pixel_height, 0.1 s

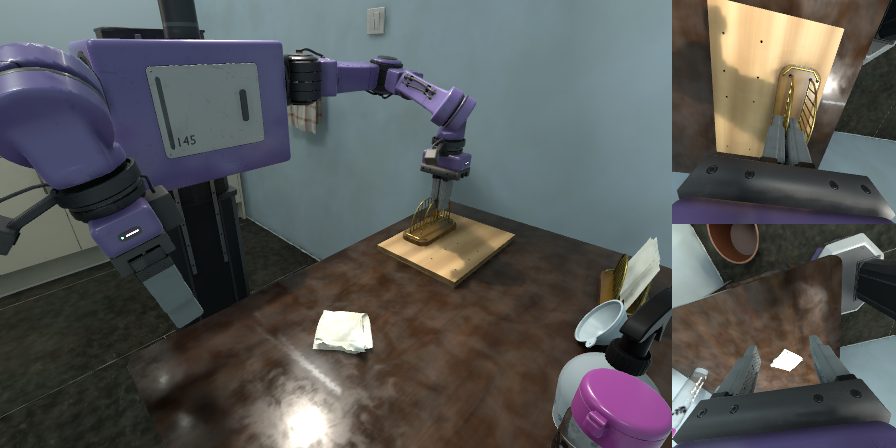R -185 240 308, 20 97 15, -60 0 80, 69. L 239 321 736, 0 100 0, -68 0 73, 7. Base. Camera 419, -1 45 89, 100 1 0

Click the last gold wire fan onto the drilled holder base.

R174291179500500500500 L439203096500500500493 B500500500
